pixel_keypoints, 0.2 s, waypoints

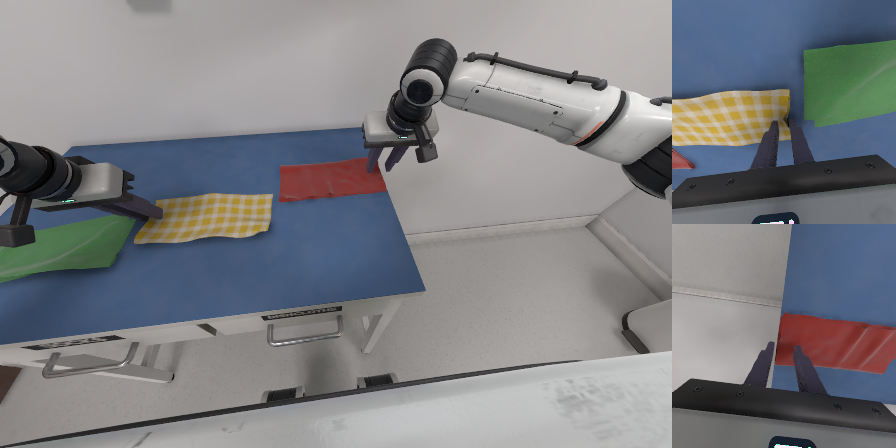R 106 -143 563, -7 24 97, -99 8 -10, 36. L -398 -22 486, -3 23 97, -99 14 -6, 20. Base. Head -7 52. Camera 1149, 0 -62 -78

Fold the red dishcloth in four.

L248453497297486497316482497 B500500500 E501500
